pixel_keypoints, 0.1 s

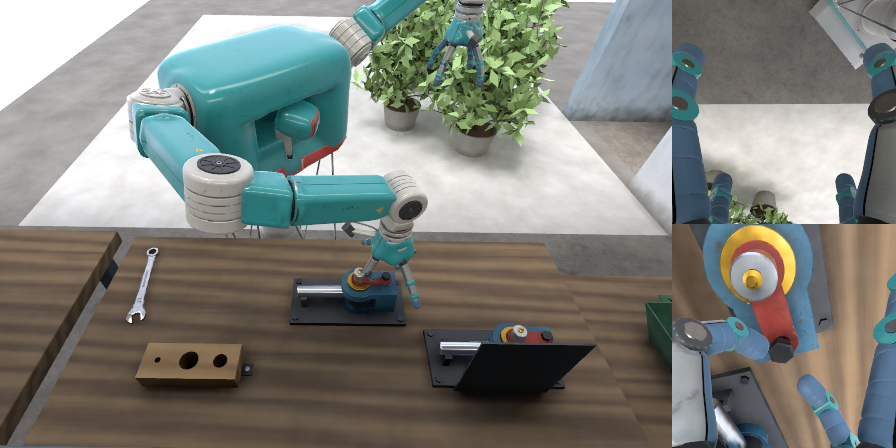R 107 101 770, -1 69 73, 87 -35 34, 32, tips 0 -23 111, 90 0 114, 0 23 111, -95 0 109. L 296 -377 923, -1 71 71, -72 49 -50, 126, tips 0 73 123, 73 0 123, 0 -73 123, -73 0 123. Base. Camera 727, 1 -71 -70

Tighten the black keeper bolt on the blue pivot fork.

R558502487542570487559557485t500500500i503500497m500500500r500500500 L629196500 B500500500
